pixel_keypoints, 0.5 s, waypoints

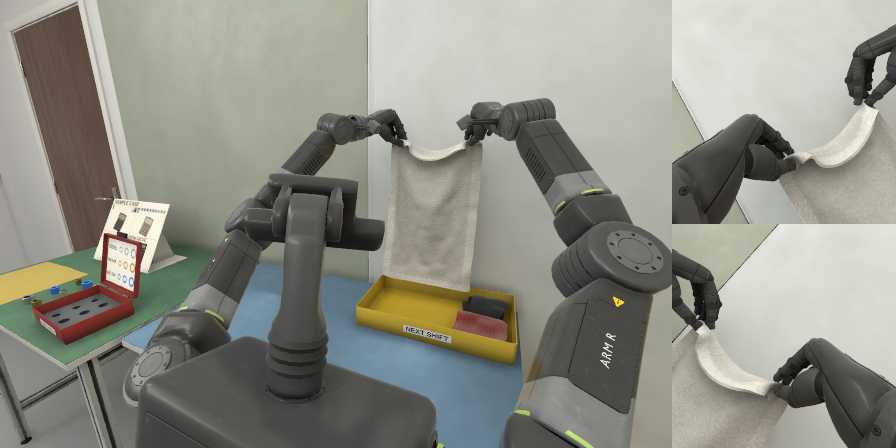R 346 -222 793, 5 35 94, 0 -94 35, 2, tips 13 35 125, 22 51 126, 4 53 126, -13 47 122, -27 49 109. L 181 -240 875, 66 42 63, -44 89 -12, 3, tips 17 -36 126, 22 -54 127, 3 -53 127, -12 -47 122, -27 -49 109. Base. Camera 523, -3 -96 -27

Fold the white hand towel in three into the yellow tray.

R647376507629421508628414504t502513496i499492497m500494497r500501500l500500500 L534380508558420508559413507t499486496i498511496m501507496r500500500l500500500 B500500500
